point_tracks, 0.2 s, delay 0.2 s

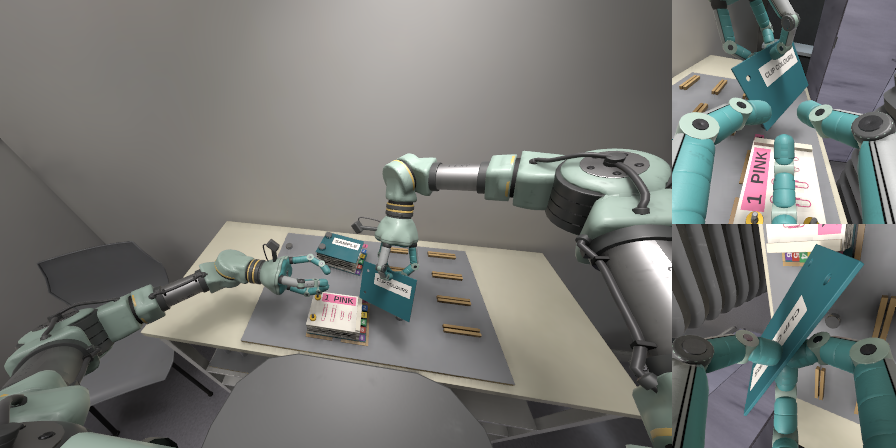R 129 129 529, -7 98 21, 67 -11 74, 0, tips 0 -10 132, 6 5 131, -5 5 132. L -30 134 538, 99 10 -11, -11 3 -99, 25, tips 0 21 147, 18 -10 146, -18 -10 146. Base. Camera 628, 0 -75 -67
0: (396.1, 228.1, 0.504)
1: (387.5, 278.8, 0.521)
2: (391.7, 276.3, 0.536)
3: (0.000, -0.010, 0.132)
4: (0.006, 0.005, 0.131)
5: (-0.005, 0.005, 0.132)
10: (274.3, 272.8, 0.550)
11: (320.7, 281.5, 0.515)
12: (323.8, 276.3, 0.560)
13: (0.000, 0.021, 0.147)
14: (0.018, -0.010, 0.146)
15: (-0.018, -0.010, 0.146)
base: (0.000, 0.000, 0.000)

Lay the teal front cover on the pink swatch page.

0: (377.2, 220.8, 0.513)
1: (371.9, 273.8, 0.508)
2: (371.7, 269.6, 0.541)
3: (0.000, 0.008, 0.117)
4: (-0.015, -0.009, 0.109)
5: (0.016, -0.009, 0.107)
10: (274.3, 272.8, 0.550)
11: (320.7, 281.5, 0.515)
12: (323.9, 276.3, 0.560)
13: (0.000, 0.020, 0.147)
